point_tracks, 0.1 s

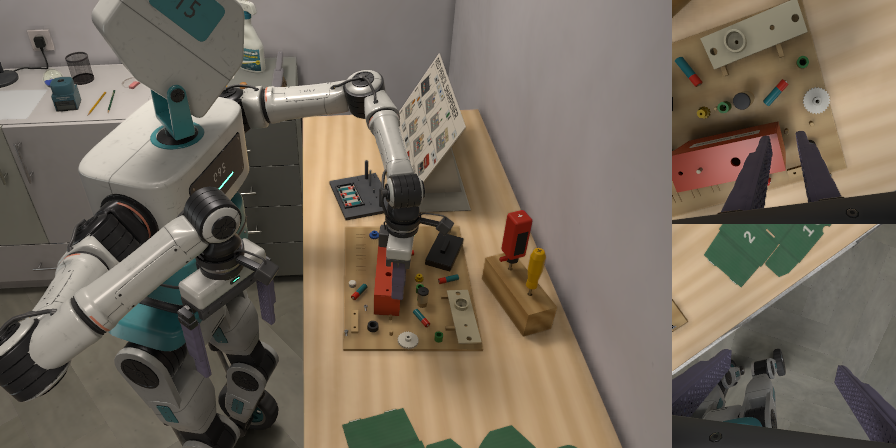R -159 187 1020, 3 77 64, -65 50 -57, 128. L 134 135 1368, 2 76 65, -18 64 -75, 31. Base. Camera 1094, -3 -77 -64
0: (225.8, 286.8, 0.944)
1: (268.9, 313.0, 1.062)
2: (200.1, 368.7, 0.978)
10: (400.2, 244.4, 1.290)
11: (396.3, 294.4, 1.349)
12: (398.9, 277.6, 1.387)
base: (0.000, 0.000, 0.000)

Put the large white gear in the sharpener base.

0: (225.7, 286.9, 0.943)
1: (268.9, 313.0, 1.062)
2: (200.1, 368.7, 0.978)
10: (407.1, 260.8, 1.262)
11: (402.8, 311.3, 1.320)
12: (405.9, 293.9, 1.358)
